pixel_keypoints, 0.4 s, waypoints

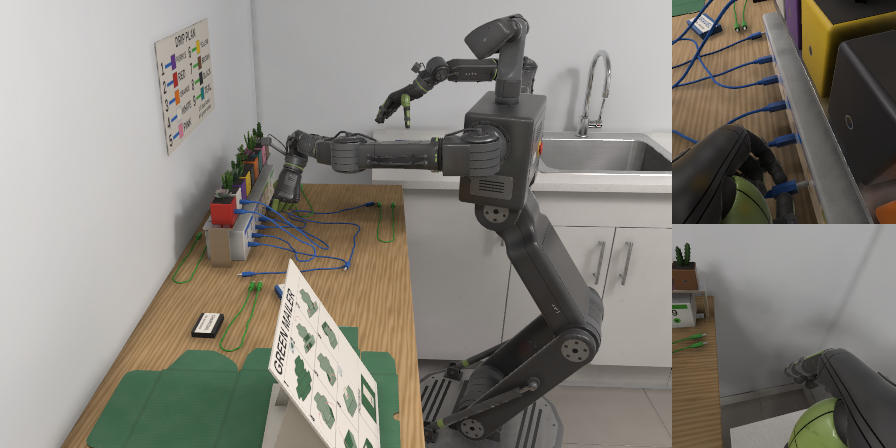R 189 -340 2121, -26 96 7, -78 -26 58, 96, tips 15 -12 123, 21 106 124, 4 106 125, -13 107 122, -28 104 102. L -193 -35 1869, -44 74 52, -5 -59 80, 1, tips 17 -35 106, 19 -56 107, 7 -45 63, -10 -43 56, -22 -42 51. Base. Camera 764, -1 -91 -41

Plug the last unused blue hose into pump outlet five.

R565294500570351500541342500t500500500i500500500 L449434501433479499433482503t501490494i502510494m500500500r500500500l501500500 B500500500
